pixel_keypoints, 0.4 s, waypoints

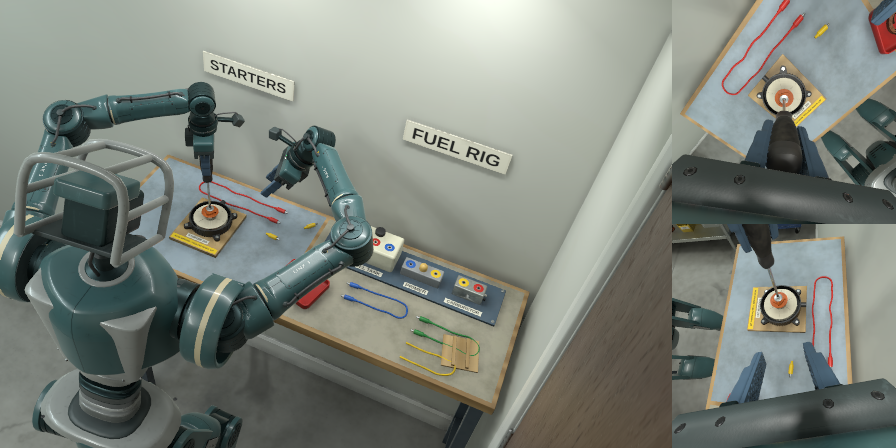R -171 -101 1702, -63 45 63, 15 -72 68, 49. L -328 -147 1688, -9 68 73, 11 74 -67, 29. Base. Camera 1387, 9 -68 -73

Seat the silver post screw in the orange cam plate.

R460404500 L368358500367415508374410494 B500500500
